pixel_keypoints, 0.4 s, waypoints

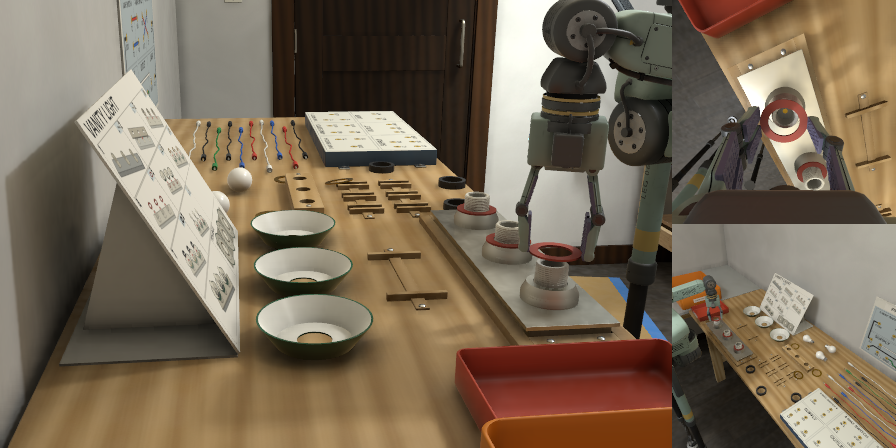R 264 18 915, -1 95 31, -97 -9 24, 60. Base. Camera 1253, 1 -95 -31

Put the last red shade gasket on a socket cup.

R726396503747546504684536503 B499501500
